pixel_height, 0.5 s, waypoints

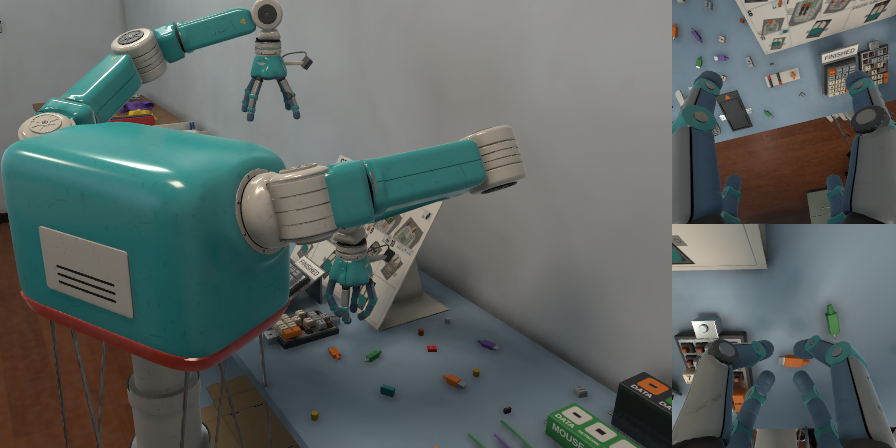R 34 626 1106, 1 100 0, -28 0 -96, 30, tips 0 -22 123, 21 0 123, 0 21 123, -21 0 123. L -149 295 1453, 0 100 0, 86 0 -51, 126, tips 0 73 123, 73 0 123, 0 -73 123, -73 0 123. Base. Camera 702, 0 37 93, 100 -1 0

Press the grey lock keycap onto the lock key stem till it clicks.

R407325077501581500501t500500500i500500500m500500500r500500500 L269111406500500500500 B500500500
